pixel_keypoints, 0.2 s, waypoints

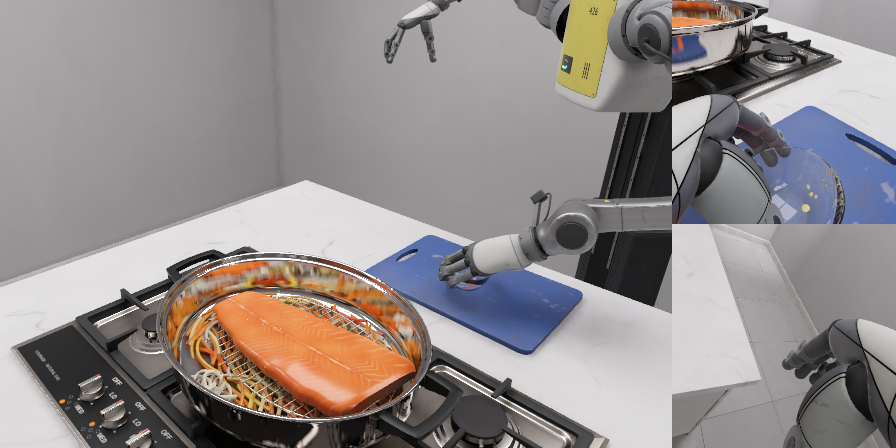R 211 -461 1423, 0 90 44, -100 1 -2, 104, tips 9 -10 133, 25 112 135, 7 113 135, -11 113 131. L 264 92 1042, -19 42 89, 96 -11 26, 88, tips 9 9 133, 25 -96 135, 7 -96 136, -11 -90 131. Camera 578, 1 -90 -44

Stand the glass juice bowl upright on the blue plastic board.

R577182500 L654534500648562498608572502t500490502i499507500m500503500r500502500
